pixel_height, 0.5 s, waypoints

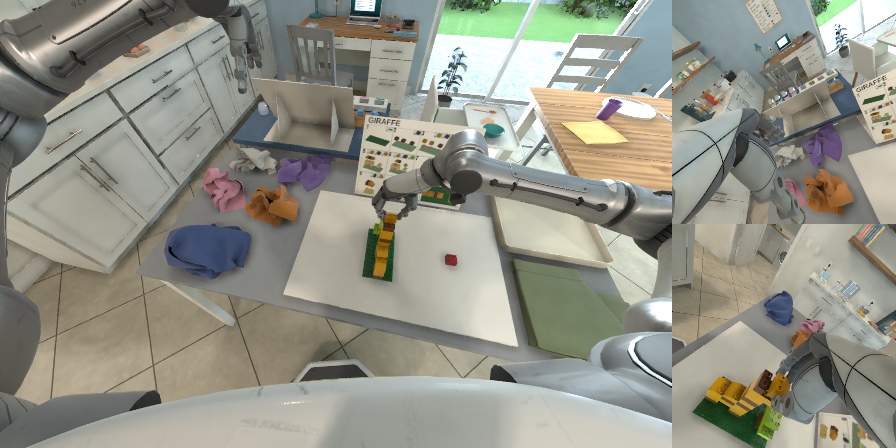R 152 504 401, 0 100 0, -98 0 19, 26, tips 15 31 133, 25 72 135, 7 73 134, -11 46 60. L -180 210 548, 0 100 0, 6 0 -100, 104, tips 9 10 133, 25 -112 135, 6 -113 135, -11 -113 131. Base. Camera 725, 0 81 59, 100 0 0

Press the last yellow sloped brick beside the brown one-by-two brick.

R390216212500500500485t500528490i498484495m500487495r500500500 L249072515 B500500500
